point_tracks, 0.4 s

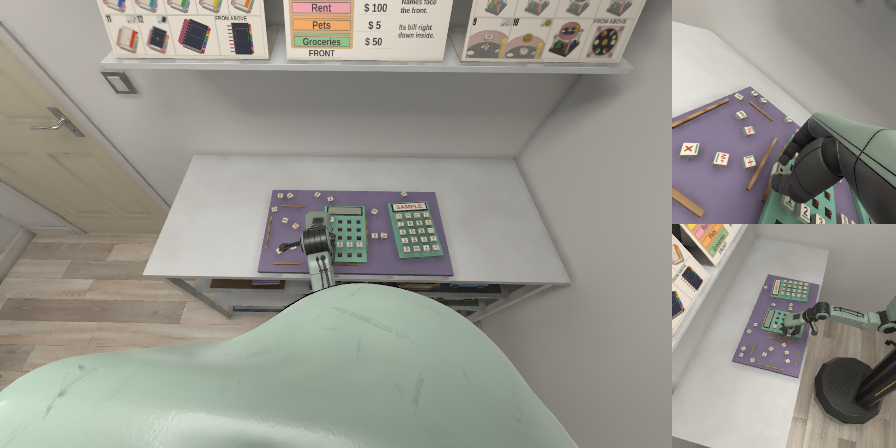R -72 42 934, 0 45 89, -3 -89 45, 6, tips 19 39 149, 21 74 150, 8 54 76, -14 52 67. Base. Camera 1754, 0 -53 -85
0: (312.2, 219.1, 0.827)
1: (314.9, 238.2, 0.928)
2: (315.0, 231.5, 0.940)
3: (0.019, 0.039, 0.149)
4: (0.021, 0.074, 0.150)
5: (0.008, 0.054, 0.076)
6: (-0.014, 0.052, 0.067)
base: (0.000, 0.000, 0.000)

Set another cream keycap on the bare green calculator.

0: (324.6, 222.9, 0.821)
1: (325.9, 240.8, 0.923)
2: (324.2, 235.9, 0.932)
3: (0.020, 0.053, 0.144)
4: (0.023, 0.060, 0.145)
